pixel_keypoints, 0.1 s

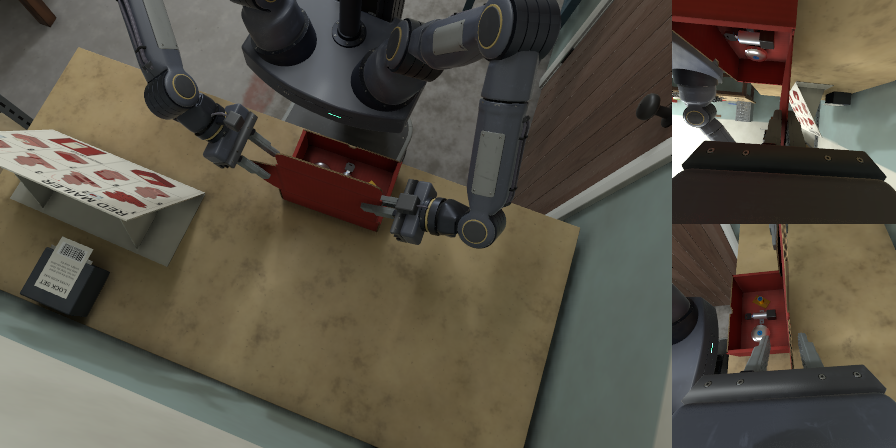R -136 -122 918, 62 42 66, -35 90 -25, 40. L 66 -40 913, -83 -19 53, -35 90 -24, 7. Base. Camera 1049, 1 -26 -97

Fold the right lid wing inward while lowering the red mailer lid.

R377347514429378515418417516 L588484500530475501533461499
